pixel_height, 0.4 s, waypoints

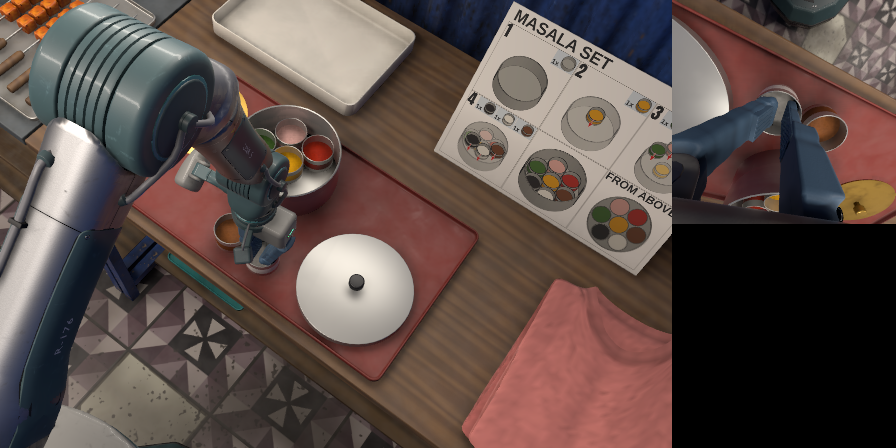R -56 1013 467, -1 100 0, -88 0 47, 10. Base. Camera 1050, 6 89 46, 100 -7 0

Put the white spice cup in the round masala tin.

R256249040500500500505 B500500500
